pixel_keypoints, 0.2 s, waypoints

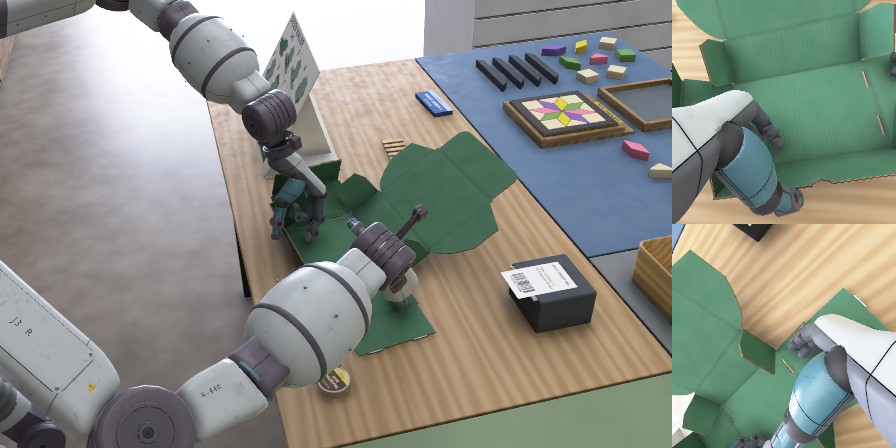R 76 63 1382, -32 -28 91, 52 75 41, 119, tips 21 -24 146, 30 140 148, 6 139 149. L -87 19 1532, -24 97 10, -73 -11 -68, 41, tips 21 -15 154, 21 -99 155, 8 -54 93. Base. Camera 941, -4 -82 -58

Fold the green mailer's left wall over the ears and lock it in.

R564588503521513502556594503t500500499i500500500m495515494 L482431509453507503473516500t500497500i500500500m499500500
